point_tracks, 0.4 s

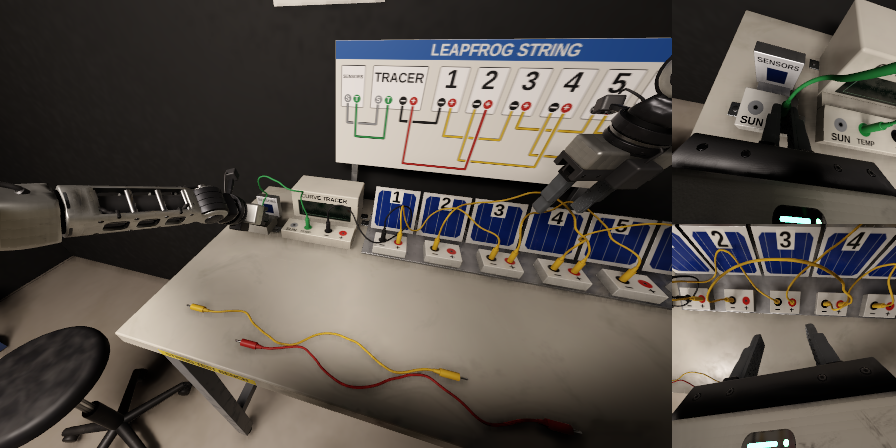R 391 -33 403, 0 62 79, 100 0 0, 59. L -213 -21 666, 19 8 98, 97 15 -20, 11. Base. Head 0 37. Camera 434, 0 -80 -60
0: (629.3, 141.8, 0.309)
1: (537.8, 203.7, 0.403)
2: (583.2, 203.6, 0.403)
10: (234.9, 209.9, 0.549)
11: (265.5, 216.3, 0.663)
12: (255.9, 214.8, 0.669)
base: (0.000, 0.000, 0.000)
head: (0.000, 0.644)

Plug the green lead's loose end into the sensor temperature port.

0: (618.1, 148.0, 0.308)
1: (533.4, 212.9, 0.397)
2: (577.8, 209.4, 0.400)
10: (234.5, 208.8, 0.546)
11: (267.8, 216.0, 0.659)
12: (253.1, 213.6, 0.668)
